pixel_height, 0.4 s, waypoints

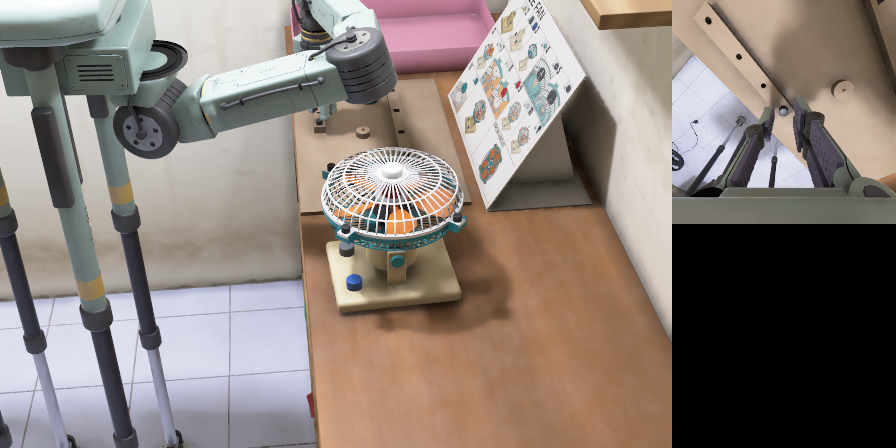R -61 1020 1787, 0 100 0, 83 0 -56, 24. Base. Camera 1084, -2 59 81, 100 3 0

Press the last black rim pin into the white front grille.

R320112045500500500500
